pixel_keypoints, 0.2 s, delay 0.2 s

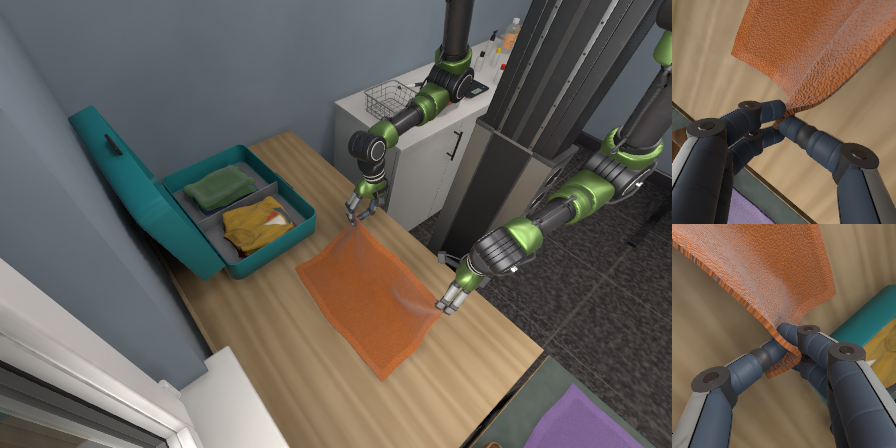R 56 -14 1031, -38 77 51, -87 -12 -47, 0, tips 0 -5 144, 12 3 148, -12 2 146. L 266 201 862, -39 77 51, 42 -34 84, 0, tips 0 4 142, 12 -7 144, -12 -5 145. Base. Camera 942, 3 -64 -77

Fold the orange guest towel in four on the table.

R537447521524495523519495523t500531479i500473482m500474484 L634572525608617527607624528t500476484i500519490m500520489 B500500500
